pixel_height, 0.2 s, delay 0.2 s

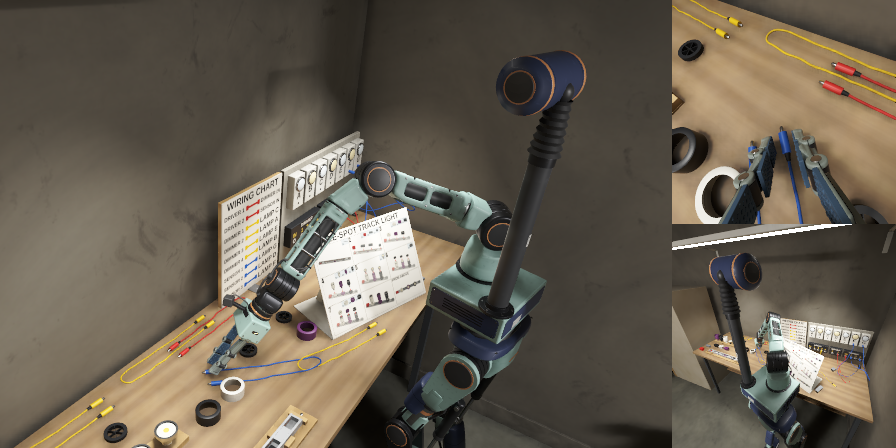R -209 1002 1032, -55 81 -19, -32 0 95, 25. Base. Camera 1036, 5 48 88, 99 -10 0

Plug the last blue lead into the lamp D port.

R215365022500500500500 B500500500
